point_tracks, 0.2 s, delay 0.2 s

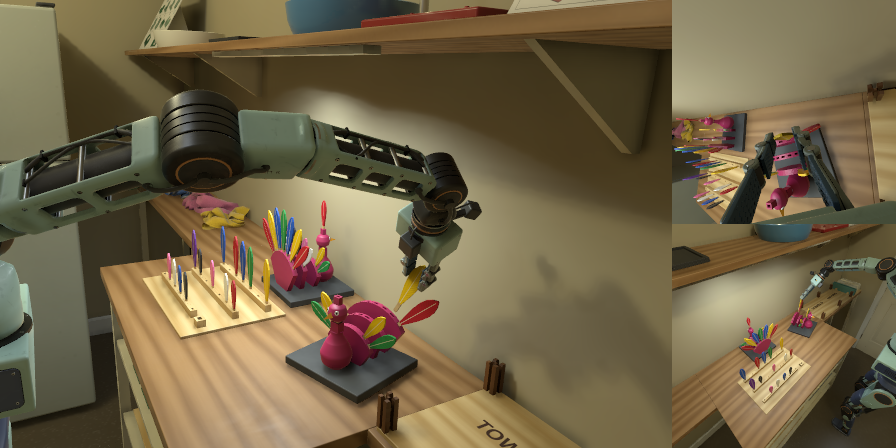R 155 95 1018, 1 56 83, 62 65 -44, 30. Base. Camera 1436, 3 -96 -27
0: (424.5, 239.5, 0.918)
1: (407.4, 264.0, 1.029)
2: (425.5, 282.3, 1.007)
base: (0.000, 0.000, 0.000)

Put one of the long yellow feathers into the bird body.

0: (422.9, 241.8, 0.923)
1: (411.0, 271.7, 1.027)
2: (418.2, 278.9, 1.018)
